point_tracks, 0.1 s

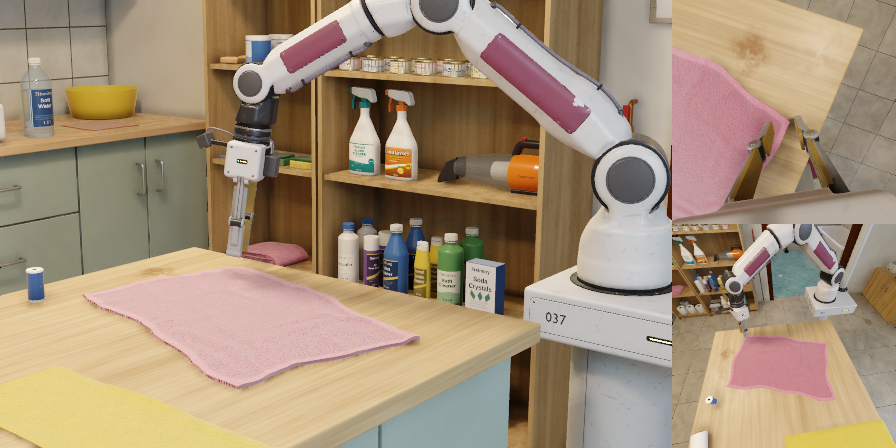R -169 33 1793, -14 97 19, 16 -17 97, 36. Camera 1331, 0 -98 -22
0: (246.1, 174.2, 1.770)
1: (233.3, 245.3, 1.765)
2: (241.5, 239.3, 1.820)

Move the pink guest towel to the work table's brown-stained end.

0: (244.0, 188.0, 1.775)
1: (233.0, 259.3, 1.770)
2: (241.1, 252.9, 1.824)
